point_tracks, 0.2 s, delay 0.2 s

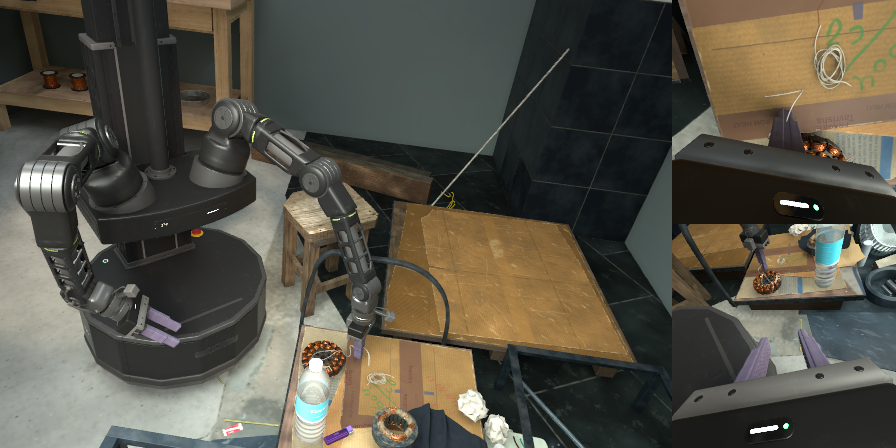R -423 287 1331, 69 52 50, 18 55 -82, 45. L 70 401 1580, -6 85 53, -43 45 -78, 0. Camera 1212, 9 -84 -54
0: (132.1, 313.1, 1.271)
1: (174.0, 324.0, 1.358)
2: (172.0, 342.2, 1.304)
10: (360.9, 323.5, 1.517)
11: (356.2, 354.4, 1.572)
12: (358.8, 350.2, 1.588)

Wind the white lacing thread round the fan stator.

0: (132.1, 313.1, 1.271)
1: (174.1, 324.1, 1.358)
2: (172.0, 342.2, 1.304)
10: (360.8, 323.5, 1.517)
11: (354.6, 357.0, 1.563)
12: (360.3, 347.7, 1.598)
